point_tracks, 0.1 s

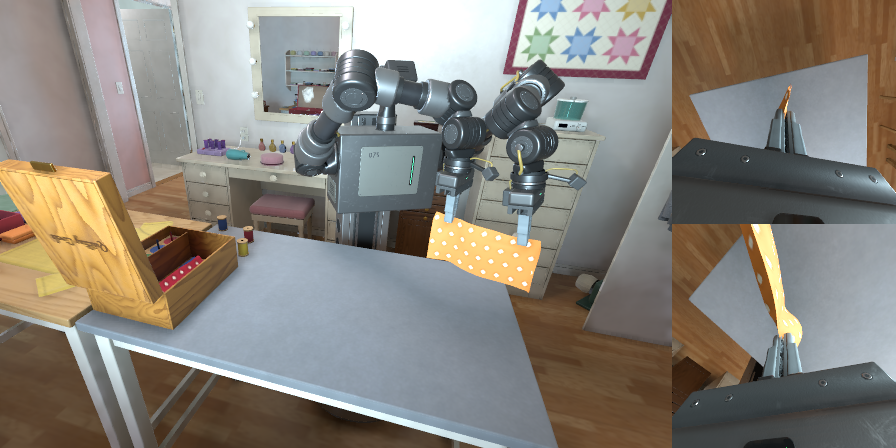R 290 -18 846, -1 91 41, -66 30 -69, 2. L 421 34 747, 10 94 32, -65 30 -70, 2. Base. Camera 590, 3 -91 -42
0: (456.4, 169.9, 0.798)
1: (450.6, 214.8, 0.854)
2: (447.0, 217.3, 0.839)
10: (527.0, 186.0, 0.708)
11: (520.9, 239.9, 0.739)
12: (523.5, 236.6, 0.755)
base: (0.000, 0.000, 0.000)

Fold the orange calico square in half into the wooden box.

0: (456.3, 170.0, 0.797)
1: (450.4, 215.0, 0.853)
2: (447.2, 217.2, 0.839)
10: (526.8, 186.2, 0.709)
11: (521.0, 239.9, 0.740)
12: (523.3, 236.9, 0.754)
base: (-0.053, -0.001, 0.044)
